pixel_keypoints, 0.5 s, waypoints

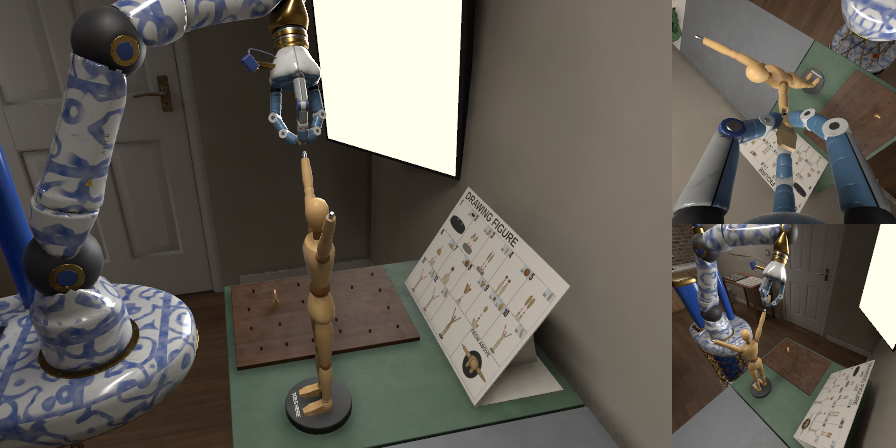R -58 -149 911, 12 99 -5, -18 7 98, 8, tips 0 -11 145, 12 7 146, -10 6 145. Base. Camera 828, -2 -87 -49

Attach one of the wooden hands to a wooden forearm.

R459273496467375502465379494t500510494i486491491m514495492 B500500500
